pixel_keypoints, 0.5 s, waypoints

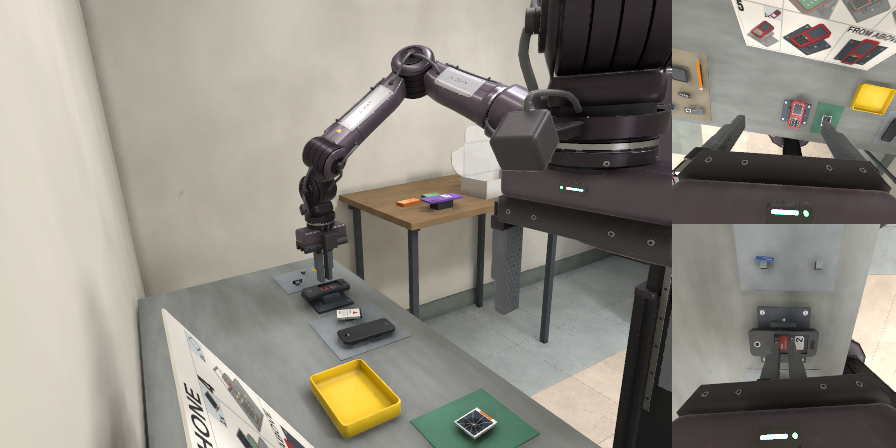R -27 120 994, 7 96 29, 85 -21 49, 11. L 176 74 307, 7 95 29, -52 -21 83, 110. Base. Camera 466, -7 -95 -29

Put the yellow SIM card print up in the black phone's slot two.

R482492538483567524488557548 L757405500664603500846717500 B500500500
